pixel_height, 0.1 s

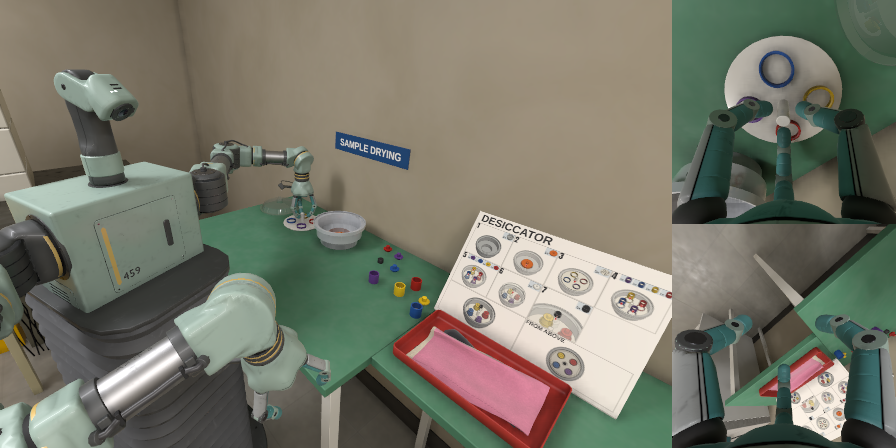R -60 480 379, 18 92 35, 44 -39 81, 80, tips 0 -48 147, 41 24 147, -42 24 147. L -125 572 1270, 0 100 0, -35 0 94, 32, tips 0 24 146, 20 -12 147, -21 -12 146. Base. Camera 616, 1 44 90, 100 -3 0

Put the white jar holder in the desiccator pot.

R291381136500500500501t500500500i500500500m500500500 L302214039500500500501t500500500i500500500m500500500 B500500500
